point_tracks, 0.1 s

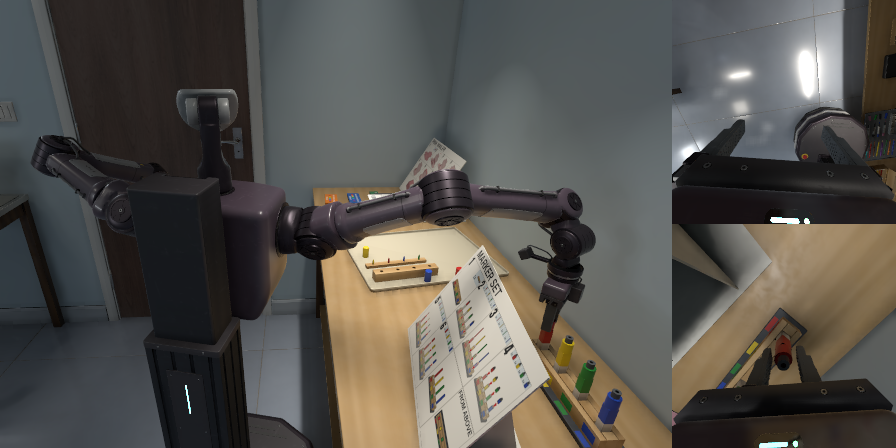R 494 225 960, -2 91 41, 67 -30 68, 34. L -591 101 1446, -3 91 41, 99 9 -14, 110. Base. Camera 706, 2 -91 -41
0: (561.4, 276.0, 0.911)
1: (545.0, 325.9, 0.942)
2: (552.4, 315.2, 0.979)
10: (160.2, 220.4, 1.396)
11: (182.7, 253.8, 1.436)
12: (148.0, 250.1, 1.455)
base: (0.000, 0.000, 0.000)

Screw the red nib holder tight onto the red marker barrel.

0: (561.6, 276.2, 0.910)
1: (549.0, 327.5, 0.937)
2: (548.7, 314.3, 0.982)
